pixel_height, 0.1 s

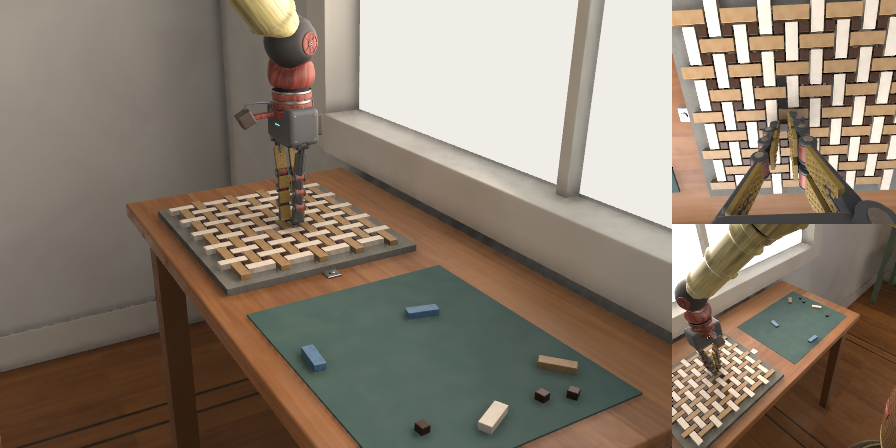R -72 422 1108, 0 100 0, -48 0 88, 12. Camera 469, 0 38 93, 100 0 0

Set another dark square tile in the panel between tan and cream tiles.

R294211044500500500497
